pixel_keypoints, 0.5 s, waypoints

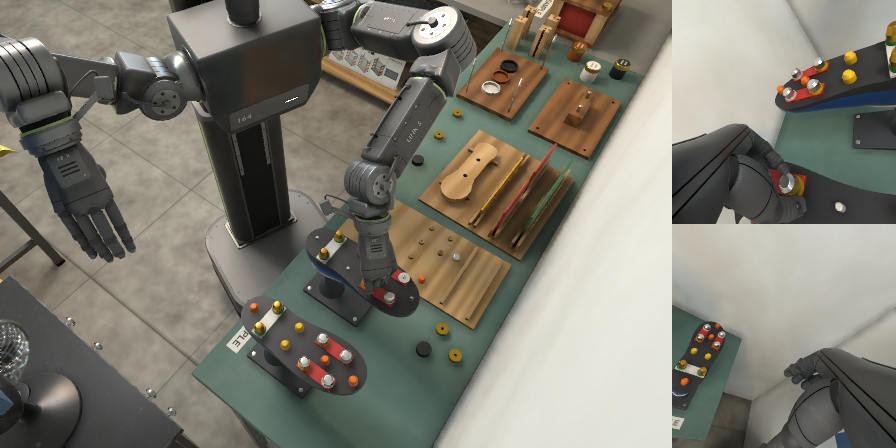R -294 -5 645, -2 55 83, 52 71 -46, 81, tips 13 -10 103, 18 89 104, 3 90 105, -11 90 102, -24 88 86. L 58 106 913, -2 54 84, -17 -83 53, 14, tips 13 -21 104, 13 -58 105, 5 -37 56, -8 -34 49, -18 -35 44. Base. Camera 1015, 2 -55 -83

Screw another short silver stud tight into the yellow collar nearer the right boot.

R241404500 L535535499524581490536585507t500497500i501508500m500500507r500499506l501502506
